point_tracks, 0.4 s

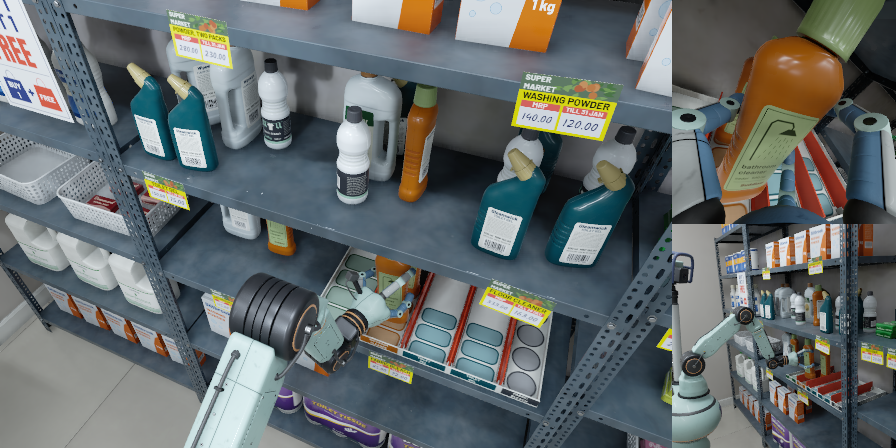R 146 128 1140, 65 -53 54, 76 42 -50, 89, tips 0 -52 145, 40 31 147, -43 33 147. Base. Camera 1071, 0 -72 -69
0: (365.7, 309.2, 1.074)
1: (378.6, 266.7, 1.167)
2: (416.6, 288.7, 1.112)
3: (0.000, -0.052, 0.145)
4: (0.040, 0.031, 0.147)
5: (-0.043, 0.033, 0.147)
base: (0.000, 0.000, 0.000)

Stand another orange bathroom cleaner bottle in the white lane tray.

0: (371.8, 301.8, 1.124)
1: (387.3, 262.9, 1.211)
2: (418.7, 281.8, 1.163)
3: (0.000, -0.037, 0.148)
4: (0.035, 0.014, 0.145)
5: (-0.040, 0.028, 0.147)
